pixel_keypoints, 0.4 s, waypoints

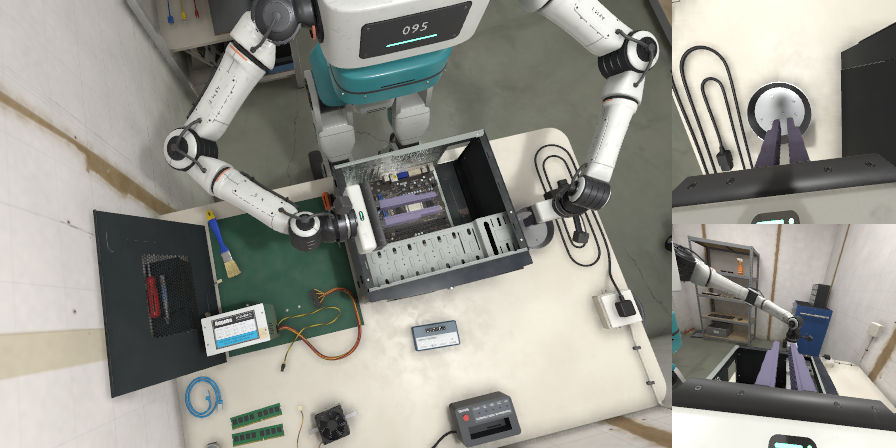R 190 -41 783, 96 -21 18, 25 94 -22, 18. L 543 -8 1082, 2 22 97, -97 25 -4, 12. Base. Camera 1802, -1 -22 -97

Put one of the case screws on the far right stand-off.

R537487500590455500596481500 L713487520686505518696500518 B500500500
